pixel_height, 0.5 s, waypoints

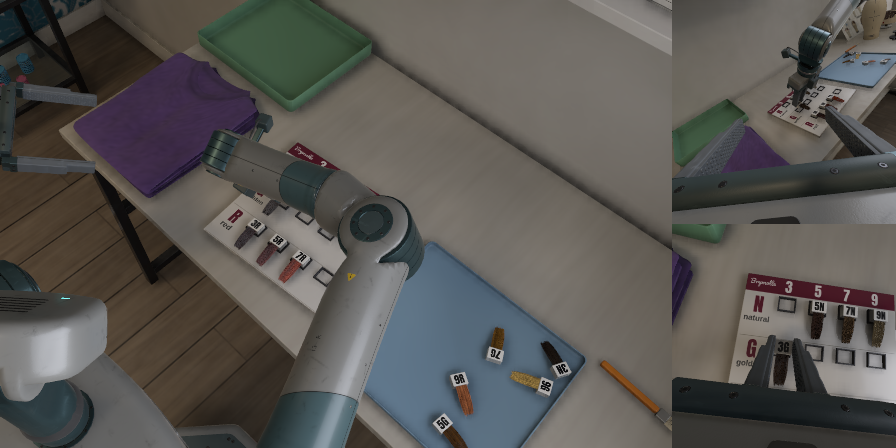R -88 1041 748, 30 88 37, 78 0 -63, 27. L -419 845 725, 92 34 18, 14 14 -98, 128. Base. Camera 1103, 2 84 54, 100 -2 0

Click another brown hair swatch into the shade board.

R282190055500499500474 L088132257500500500500 B500500500
